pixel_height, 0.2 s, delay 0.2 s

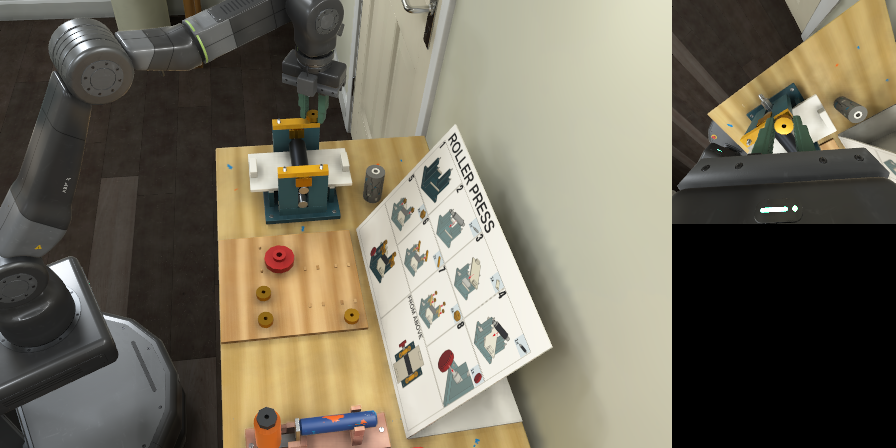R -5 787 922, 0 100 0, 94 0 -35, 25. Base. Camera 937, 4 77 63, 100 -5 0

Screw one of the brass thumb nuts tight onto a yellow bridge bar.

R312113150500604501475 B500500500
